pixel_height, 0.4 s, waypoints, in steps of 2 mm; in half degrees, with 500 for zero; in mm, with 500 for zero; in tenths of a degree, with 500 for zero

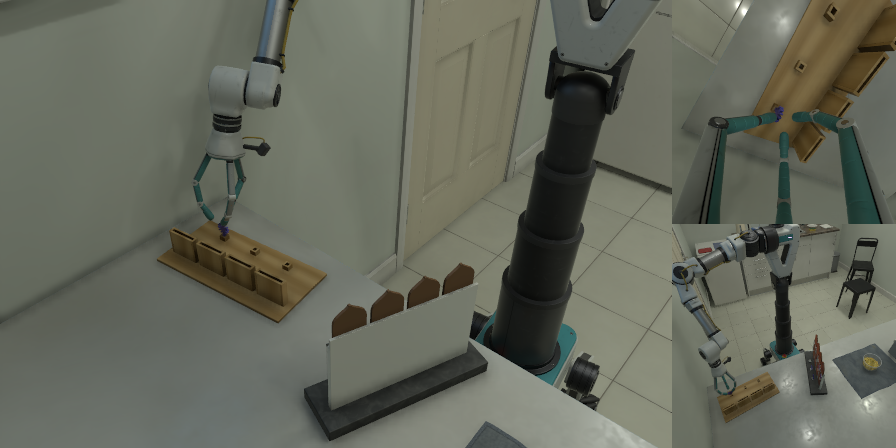R -260 848 1132, -14 97 -21, -54 -26 -80, 28, tips 0 -20 199, 18 10 199, -18 11 199. Base. Camera 1682, 0 61 79, 100 1 0

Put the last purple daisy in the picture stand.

R221226402500500501487t500508500i494496500m506496500 B500500500
